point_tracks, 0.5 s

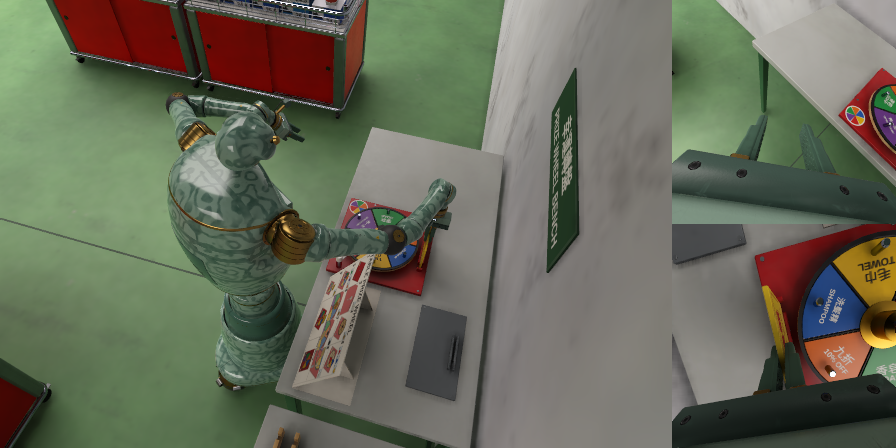R 334 51 1675, -10 76 65, -96 -25 15, 5. L -146 -353 1826, 64 22 73, 35 76 -54, 44. Base. Camera 1501, 2 -59 -81
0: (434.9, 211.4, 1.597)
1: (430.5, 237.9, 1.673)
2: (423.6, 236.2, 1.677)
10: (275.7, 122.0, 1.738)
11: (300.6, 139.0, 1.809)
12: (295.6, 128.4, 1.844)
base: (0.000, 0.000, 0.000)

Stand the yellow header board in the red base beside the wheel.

0: (435.0, 210.6, 1.595)
1: (435.2, 238.4, 1.668)
2: (419.0, 234.3, 1.677)
10: (275.8, 122.0, 1.738)
11: (300.6, 139.1, 1.809)
12: (295.6, 128.4, 1.844)
